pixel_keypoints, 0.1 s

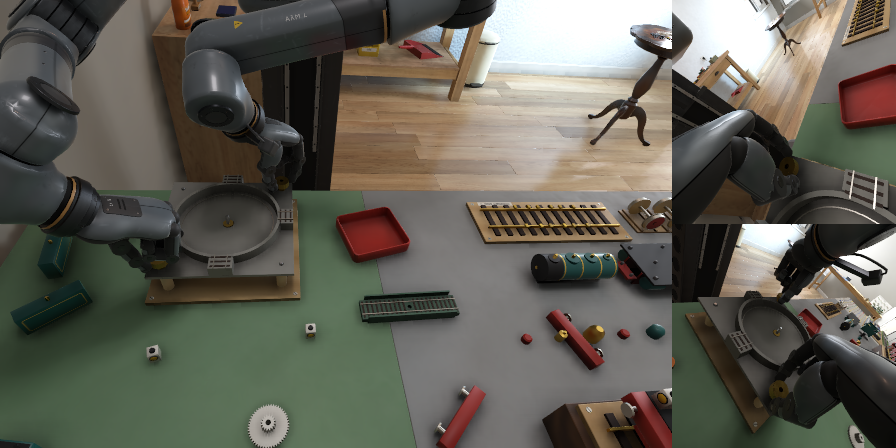R -249 48 529, -8 70 71, 87 -30 40, 9, tips 16 29 123, 25 63 125, 6 45 64, -14 43 57. L -98 -80 672, -9 69 71, -59 54 -60, 13, tips 17 -26 123, 25 -67 124, 6 -44 75, -13 -40 67. Base. Camera 510, 9 -70 -71

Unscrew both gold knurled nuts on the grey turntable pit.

R297452500315552503330544497t500501500i500501500m500500500r500500500 L444341502437438499453424503t500502500i500503500m500500500r500500500 B500500500
